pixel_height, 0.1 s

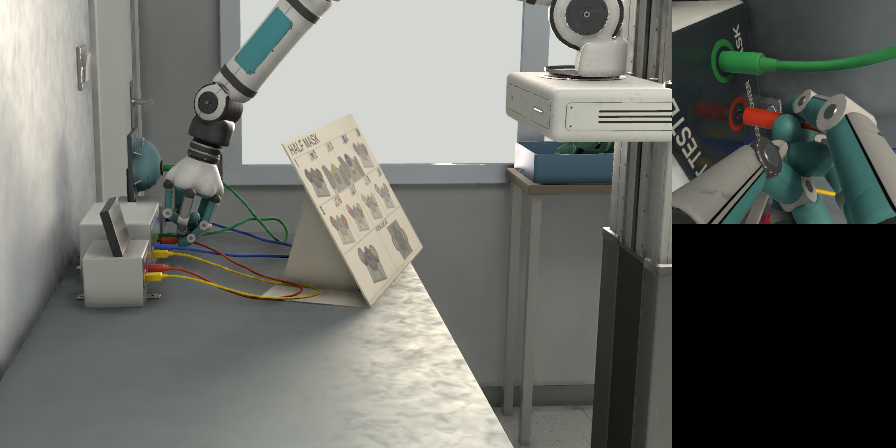R -282 466 1944, -30 95 -10, 59 10 -80, 20, tips 0 31 90, 13 -5 148, 5 10 146, 8 -8 129, 18 4 106. Base. Camera 515, 0 22 98, 100 -1 0

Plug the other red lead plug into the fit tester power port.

R172236051499502503499t500496510i492503496m498492496r504492490l503503490 B500500500
